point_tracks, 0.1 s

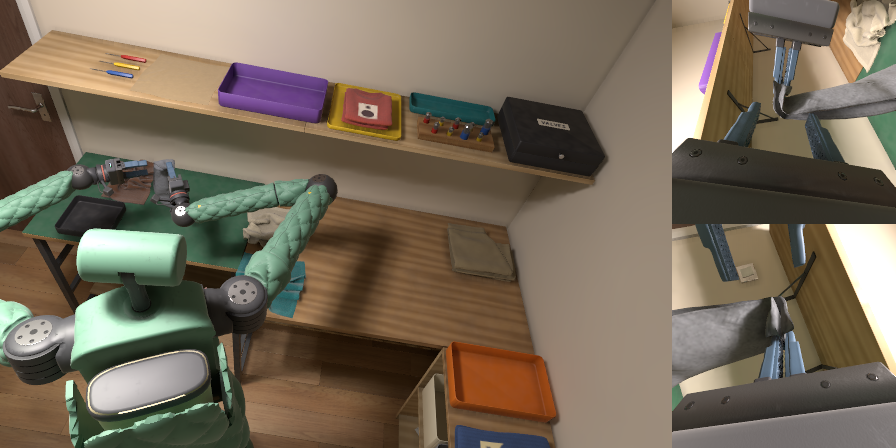R -622 -215 1648, -37 -88 31, 27 -42 -87, 5. L -706 -206 1620, 88 -21 43, -34 37 87, 60. Base. Camera 1547, 15 -67 -73
0: (176.9, 192.9, 1.611)
1: (168.8, 167.2, 1.658)
2: (168.4, 163.7, 1.637)
10: (106.9, 172.2, 1.568)
11: (143.3, 172.1, 1.654)
12: (142.4, 161.8, 1.585)
base: (0.000, 0.000, 0.000)

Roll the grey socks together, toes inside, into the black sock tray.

0: (176.8, 192.9, 1.611)
1: (168.7, 167.0, 1.657)
2: (168.4, 163.8, 1.637)
10: (107.3, 174.2, 1.558)
11: (143.9, 174.0, 1.644)
12: (143.0, 163.8, 1.575)
